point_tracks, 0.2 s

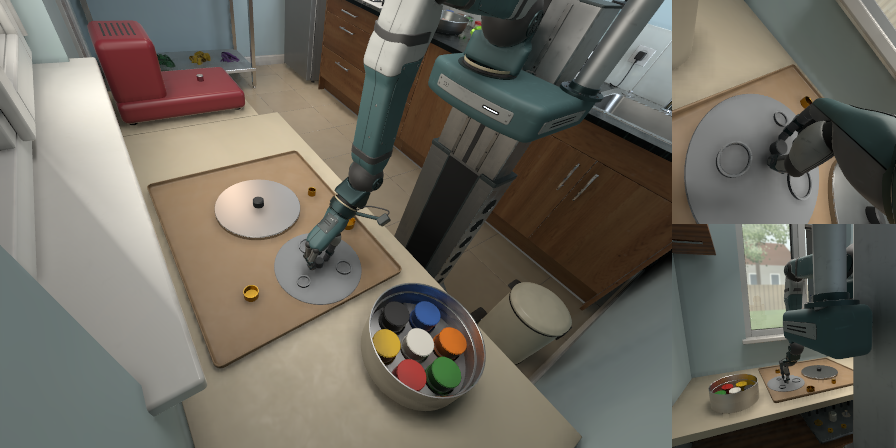R -40 90 750, -15 69 71, -74 40 -54, 15, tips 15 26 124, 16 68 125, 6 44 71. Base. Camera 626, 14 -69 -71
0: (324.7, 226.8, 0.665)
1: (324.1, 257.0, 0.760)
2: (312.9, 263.8, 0.741)
3: (0.015, 0.026, 0.124)
4: (0.016, 0.068, 0.125)
5: (0.006, 0.044, 0.071)
base: (0.000, 0.000, 0.000)

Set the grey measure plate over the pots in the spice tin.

0: (331.8, 231.8, 0.659)
1: (323.4, 256.2, 0.761)
2: (314.4, 264.9, 0.739)
5: (0.006, 0.044, 0.073)
